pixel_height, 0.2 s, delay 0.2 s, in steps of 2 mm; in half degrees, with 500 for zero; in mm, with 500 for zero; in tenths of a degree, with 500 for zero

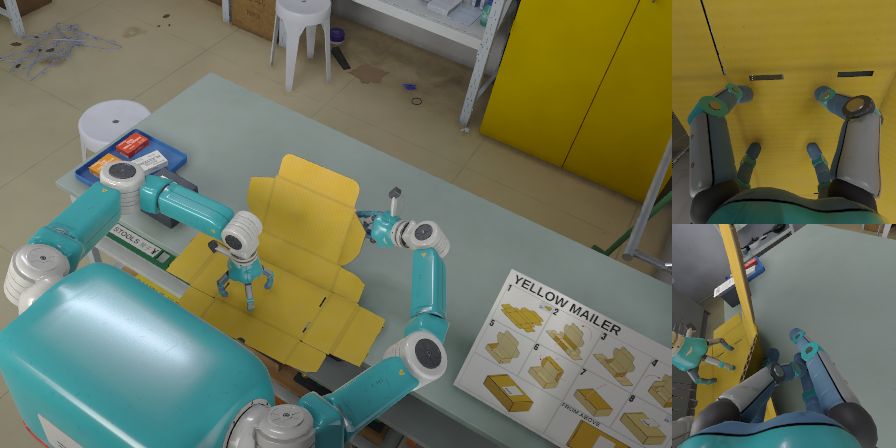R 149 1116 1040, -67 43 61, 53 85 -1, 0, tips 0 24 109, 18 0 130, 0 27 131, -17 0 130. L -106 1258 931, 2 100 3, -26 -2 96, 87, tips 0 50 123, 50 0 123, 0 -51 123, -50 0 122. Base. Camera 2072, 6 73 68, 100 -9 0

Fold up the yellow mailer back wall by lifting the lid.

R345227494497466496500t500495501i500500500m500496500r500500500 L245292399498501502497t500499500i499500501m500501500r497500502 B500500500
